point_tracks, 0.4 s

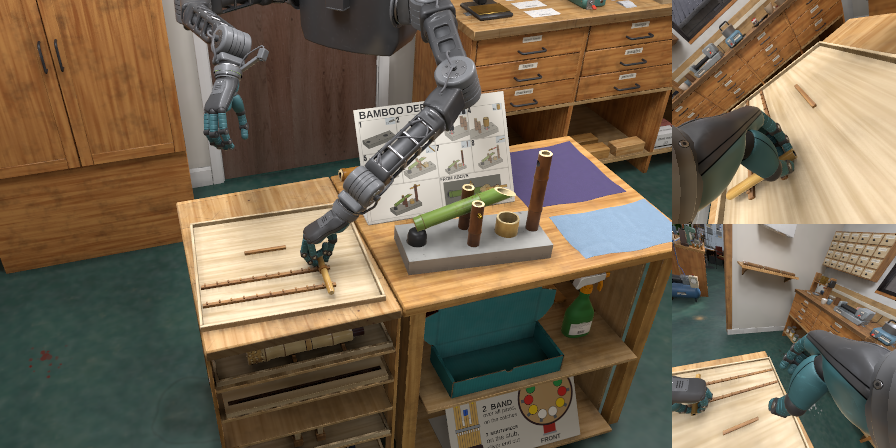R -228 -194 1556, 25 89 39, -46 46 -76, 48, tips 15 15 124, 21 78 126, 4 78 125, -13 79 121. L -37 82 1646, 2 82 57, 97 -15 18, 11, tips 15 -35 124, 24 -61 125, 7 -61 125, -10 -40 63. Base. Camera 1786, -2 -81 -58
0: (218.6, 87.3, 1.509)
1: (243.5, 132.7, 1.581)
2: (226.5, 143.5, 1.530)
3: (0.015, 0.015, 0.124)
4: (0.021, 0.078, 0.126)
5: (0.004, 0.078, 0.125)
6: (-0.013, 0.079, 0.121)
10: (317.6, 216.1, 1.577)
11: (325.7, 256.0, 1.649)
12: (313.4, 258.0, 1.643)
13: (0.015, -0.035, 0.124)
14: (0.024, -0.061, 0.125)
15: (0.007, -0.061, 0.125)
16: (-0.010, -0.040, 0.063)
base: (0.000, 0.000, 0.000)

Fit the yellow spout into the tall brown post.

0: (218.6, 87.3, 1.509)
1: (243.5, 132.7, 1.581)
2: (226.6, 143.4, 1.530)
10: (317.0, 202.3, 1.555)
11: (323.1, 243.6, 1.625)
12: (314.9, 245.0, 1.622)
13: (0.016, -0.049, 0.119)
14: (0.022, -0.055, 0.123)
15: (0.006, -0.053, 0.122)
16: (-0.010, -0.040, 0.058)
